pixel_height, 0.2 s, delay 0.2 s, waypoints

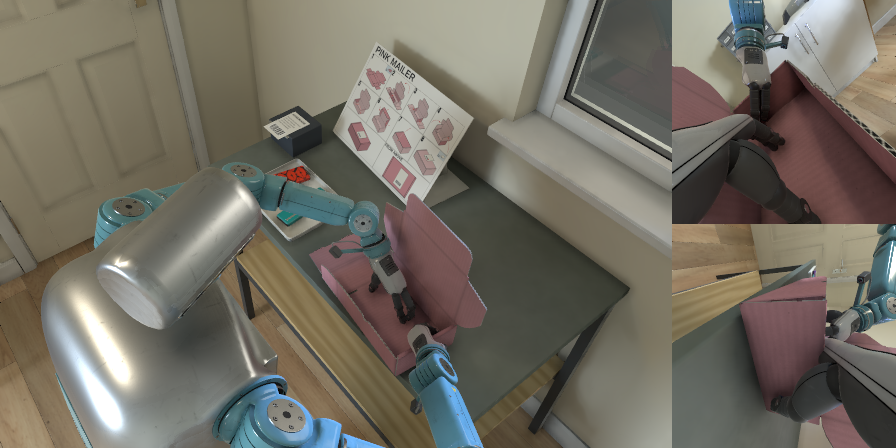R 223 1148 685, 58 72 38, -52 -3 85, 6, tips 11 37 124, 21 58 125, 4 58 125. L 119 1158 803, 3 100 -2, -63 3 77, 96, tips 15 10 124, 21 -102 125, 5 -103 126. Base. Camera 1173, 0 74 67, 100 0 0

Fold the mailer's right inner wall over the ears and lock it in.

R439348011500499497494t503505500i500498499m500499500 L387304003501499502500t499497501i500498500m498497500 B500500500
